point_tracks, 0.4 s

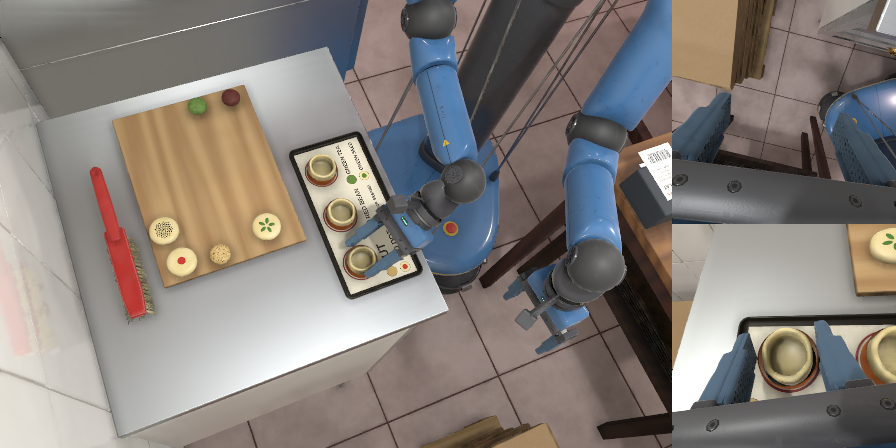R 49 58 1111, -73 58 36, -52 -81 26, 56. L 331 165 1059, -15 48 87, -42 -82 38, 94. Base. Camera 1986, 10 -37 -92
0: (414.2, 216.3, 1.068)
1: (373.5, 272.8, 1.101)
2: (351.3, 237.9, 1.121)
10: (560.4, 292.4, 0.955)
11: (510.4, 290.1, 1.080)
12: (546.1, 348.8, 1.037)
base: (0.000, 0.000, 0.000)

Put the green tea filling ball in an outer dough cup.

0: (414.2, 216.2, 1.067)
1: (375.0, 274.9, 1.099)
2: (350.0, 235.7, 1.121)
10: (560.4, 292.2, 0.955)
11: (510.4, 290.0, 1.080)
12: (546.1, 348.7, 1.037)
